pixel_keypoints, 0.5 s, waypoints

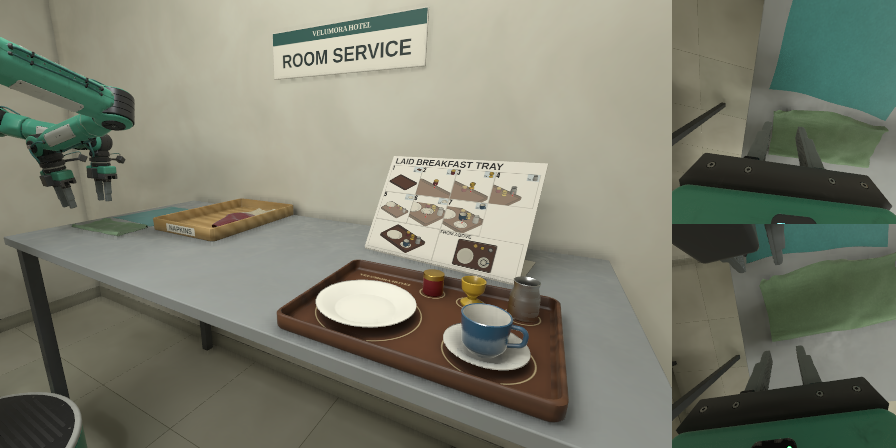R -936 -70 1225, 8 91 40, 90 11 -43, 36. L -887 -101 1341, -2 98 20, 90 11 -42, 36. Base. Camera 335, 0 -97 -25

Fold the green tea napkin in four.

R229452537236498533245500533 L262445507271492505262491505 B500500500
